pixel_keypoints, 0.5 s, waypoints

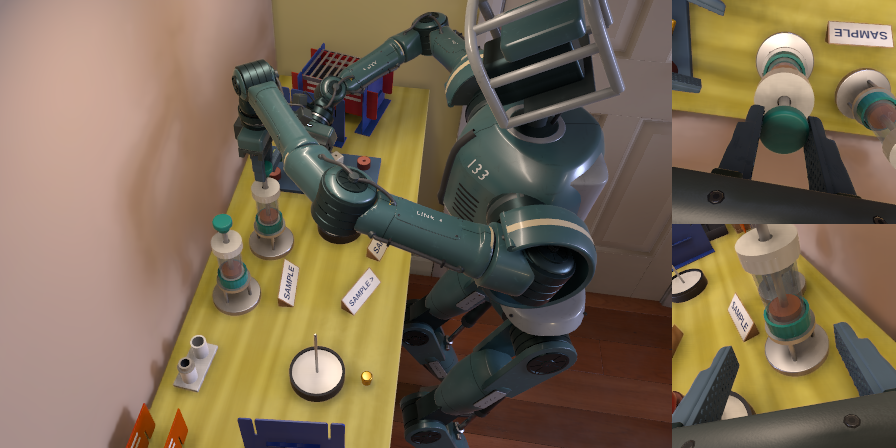R -98 -114 1370, -41 88 -24, -89 -33 31, 78. L -143 -110 1243, -1 67 75, -24 72 -65, 32. Base. Camera 1075, 0 -67 -74

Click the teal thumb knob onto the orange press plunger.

R476352501473431501434411501 L422356513425437514431415509
